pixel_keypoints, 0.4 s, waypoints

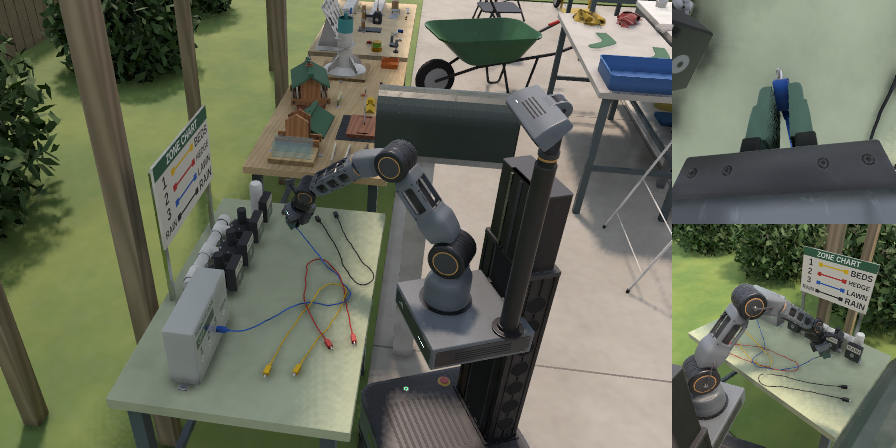R -144 -5 2077, -30 53 79, 78 -33 53, 13. Base. Camera 2061, 2 -83 -56

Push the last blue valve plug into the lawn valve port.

R465497434449535430451530429 B500500500
